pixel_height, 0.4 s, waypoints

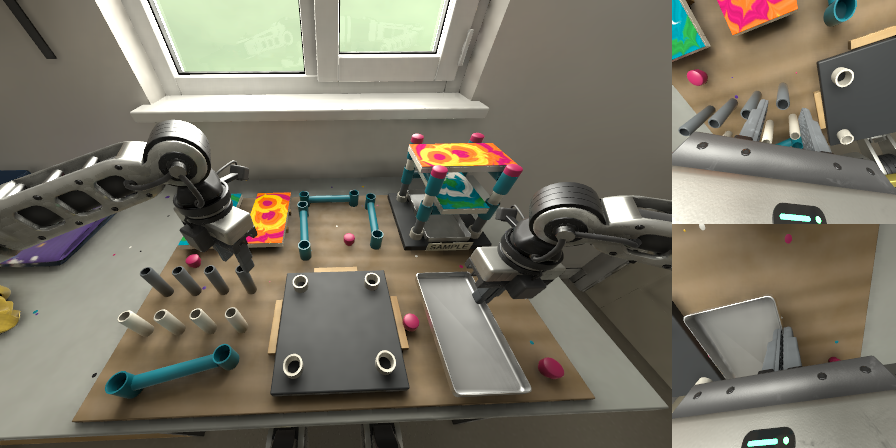R 274 391 202, -1 100 0, 100 1 4, 2. L -183 336 246, 0 100 0, 88 0 -48, 44. Base. Head -2 45. Camera 463, 0 71 71, 100 0 0

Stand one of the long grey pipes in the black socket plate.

R412289102499500500498 B500500500
